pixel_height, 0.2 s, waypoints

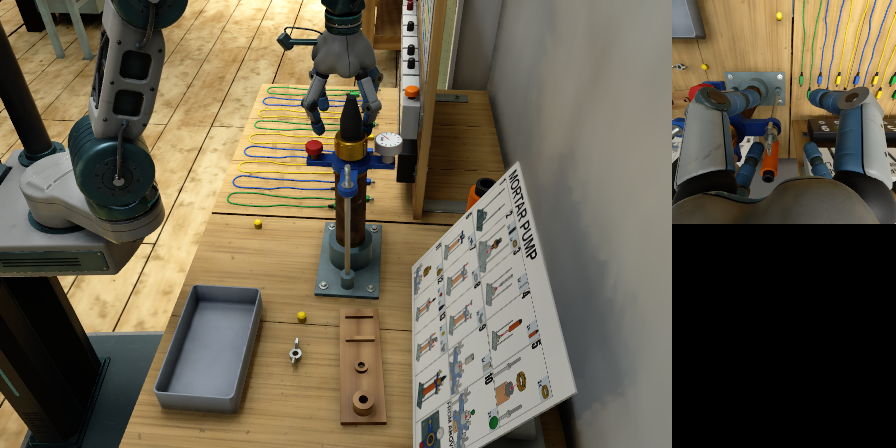R 7 522 875, 0 100 0, 77 0 64, 92, tips 0 -55 158, 56 0 158, 0 56 158, -57 0 158. Base. Camera 794, -1 67 74, 100 1 0

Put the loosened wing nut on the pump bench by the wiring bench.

R345116271500500500478t500512500i488500500m500488500r512500500 B500500500
